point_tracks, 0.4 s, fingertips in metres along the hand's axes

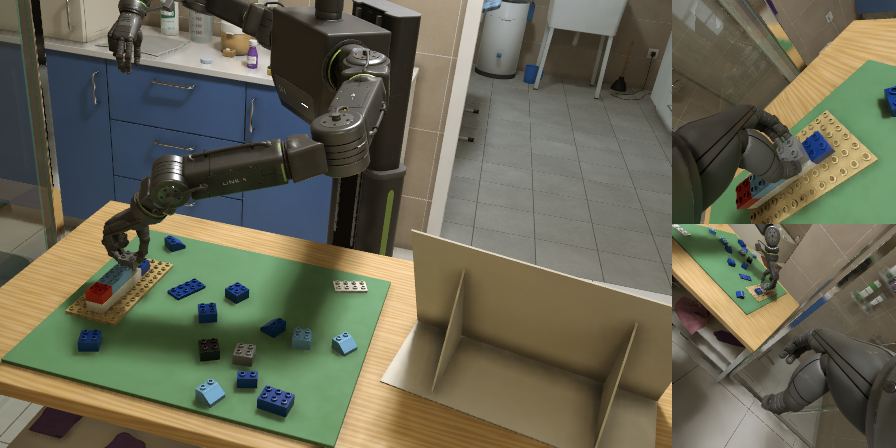R -485 -377 1615, -9 88 47, -12 46 -88, 53, tips 13 6 104, 20 72 106, 6 72 105, -8 34 55, -18 33 50. L -381 58 1255, -9 88 47, 96 20 -20, 26, tips 13 -19 104, 20 -57 105, 5 -57 105, -8 -35 47, -18 -35 43. Base. Camera 742, 9 -88 -47
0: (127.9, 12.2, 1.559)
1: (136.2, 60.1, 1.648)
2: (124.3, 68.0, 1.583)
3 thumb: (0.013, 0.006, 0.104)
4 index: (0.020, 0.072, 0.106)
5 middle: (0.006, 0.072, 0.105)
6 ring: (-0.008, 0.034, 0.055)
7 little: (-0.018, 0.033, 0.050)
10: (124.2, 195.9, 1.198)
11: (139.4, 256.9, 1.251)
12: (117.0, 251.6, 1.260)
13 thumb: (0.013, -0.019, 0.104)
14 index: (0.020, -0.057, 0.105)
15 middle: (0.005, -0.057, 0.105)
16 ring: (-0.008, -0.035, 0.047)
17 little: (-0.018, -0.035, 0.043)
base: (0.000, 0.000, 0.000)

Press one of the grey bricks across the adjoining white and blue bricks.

0: (127.8, 12.2, 1.559)
1: (136.2, 60.1, 1.648)
2: (124.2, 68.0, 1.584)
7 little: (-0.017, 0.033, 0.050)
10: (123.4, 198.5, 1.197)
11: (134.3, 258.5, 1.251)
12: (119.0, 254.7, 1.257)
13 thumb: (0.015, -0.043, 0.097)
14 index: (0.019, -0.045, 0.102)
15 middle: (0.004, -0.046, 0.101)
